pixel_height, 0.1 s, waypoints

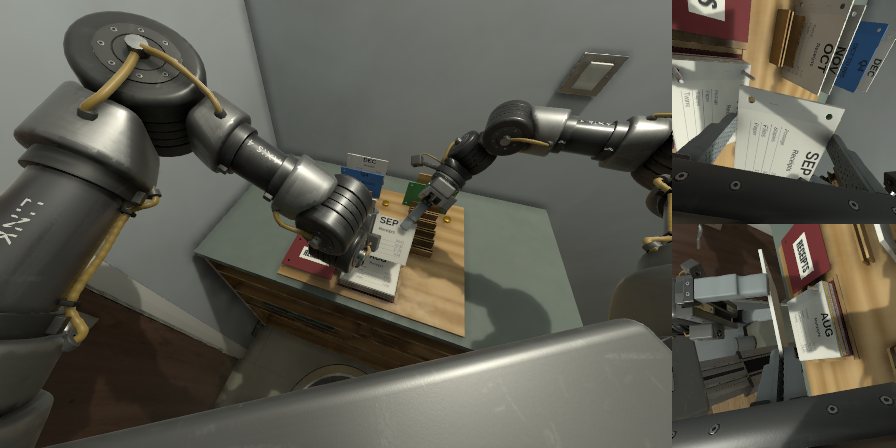R 168 419 336, -63 64 -45, 24 71 66, 3. L 78 444 327, 36 70 61, 24 -71 67, 104. Base. Camera 610, 0 78 63, 100 0 0

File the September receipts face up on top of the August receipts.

R405224191500500500517 L367233166499500500490 B500500500
